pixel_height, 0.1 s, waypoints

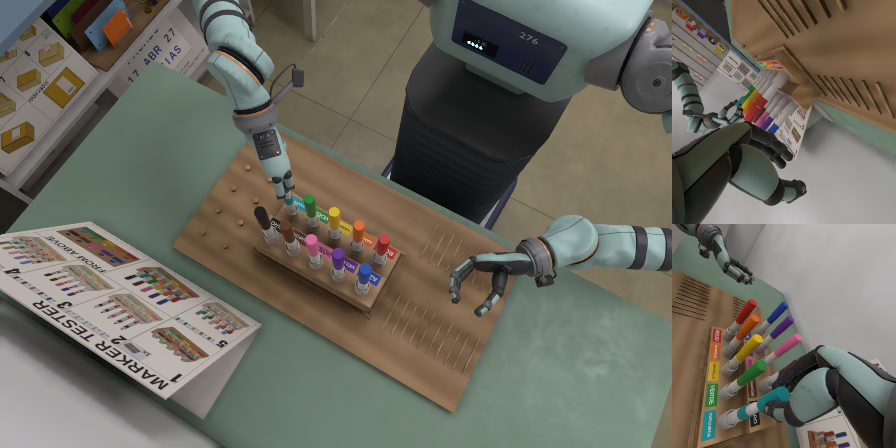R -98 722 338, 3 100 0, 27 -1 -96, 13, tips 13 24 105, 18 50 105, 3 51 105. L 201 774 143, -54 -1 -84, 84 -7 -54, 26, tips 13 -20 105, 18 -59 105, 4 -59 106. Base. Camera 922, -2 94 34, 100 2 0

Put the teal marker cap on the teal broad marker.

R285186172500500501487t500505499i500495498m501498500 L467302148501500501501t500500500i500500500m499500500 B500500500
